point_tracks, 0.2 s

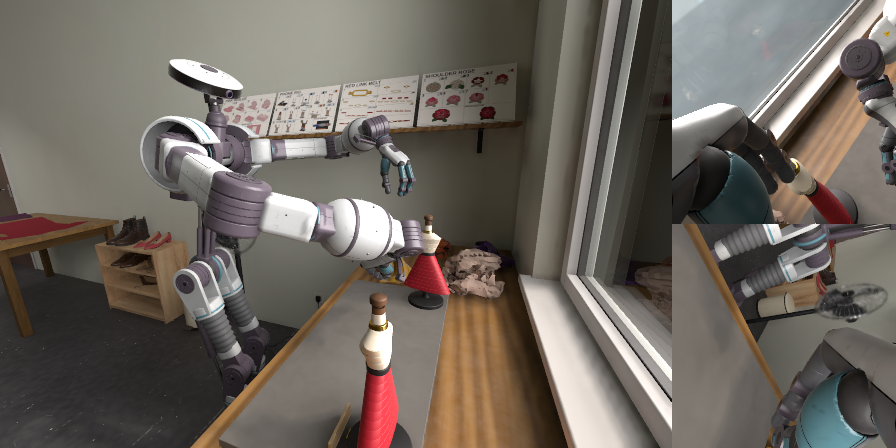R 155 171 1031, 34 57 75, -88 -9 46, 0, tips 20 50 152, 27 66 155, 9 55 85. L 214 -123 1111, 4 97 24, -64 -16 75, 44, tips 22 -25 153, 34 -91 155, 9 -90 155. Base. Camera 1378, -4 -97 -25
0: (372.5, 256.9, 0.940)
1: (384.1, 274.7, 1.026)
2: (378.4, 273.7, 1.035)
3: (0.020, 0.050, 0.152)
4: (0.027, 0.066, 0.155)
5: (0.009, 0.055, 0.085)
10: (394.5, 154.9, 1.082)
11: (387.4, 188.2, 1.136)
12: (401.3, 189.6, 1.087)
13: (0.022, -0.025, 0.153)
14: (0.034, -0.091, 0.155)
15: (0.009, -0.090, 0.155)
base: (0.000, 0.000, 0.000)

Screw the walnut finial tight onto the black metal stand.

done
